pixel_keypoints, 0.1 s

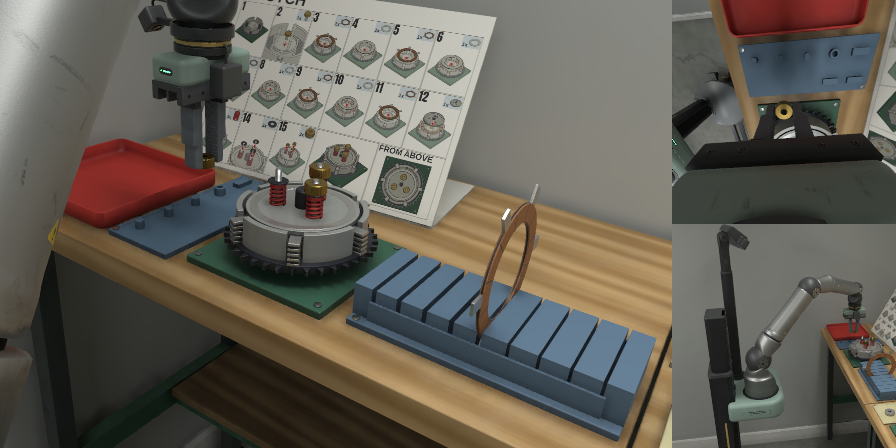R -157 -83 785, -7 90 42, 54 -32 78, 24. Camera 372, 7 -90 -43

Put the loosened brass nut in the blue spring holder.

R361275518354423533370420502
